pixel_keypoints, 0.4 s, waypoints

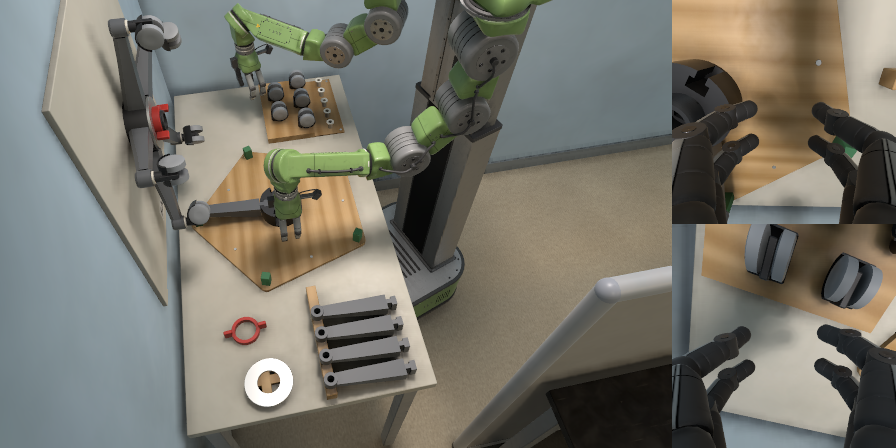R -283 -458 1717, -1 57 82, 53 70 -48, 61, tips 19 -38 146, 18 39 146, -18 39 146, -18 -38 146. L -130 5 1411, -3 56 83, 19 81 -55, 50, tips 19 33 146, 18 -33 147, -18 -33 147, -18 33 147. Base. Camera 1259, 1 -57 -82

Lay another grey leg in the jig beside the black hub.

R410251500411286498420305501t500500500i500500500m500500500r500500500 L493515469495570469491533473t500500501i500499500m500499500
